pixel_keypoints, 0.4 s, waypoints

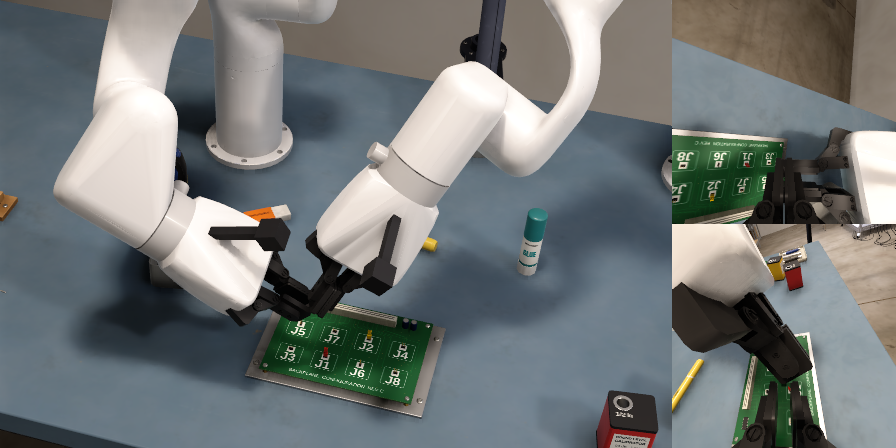R -52 82 1240, 78 50 37, -26 80 -54, 12. L -9 74 1212, -55 77 34, -83 -47 -29, 1. Camera 996, 4 -75 -66

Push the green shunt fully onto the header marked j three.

R349520503443584503432620504 L553472497485593499498604498
